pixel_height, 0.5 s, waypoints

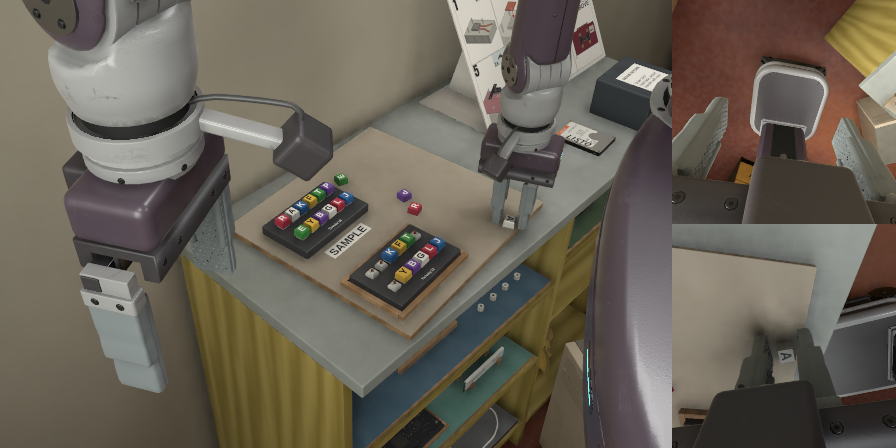R 224 661 789, 0 100 0, 93 0 -38, 24. L -106 357 337, 0 100 0, 30 0 96, 94. Camera 686, -1 65 76, 100 2 0

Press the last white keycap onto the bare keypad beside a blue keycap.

R512202044500498500476 L180307328500500500500
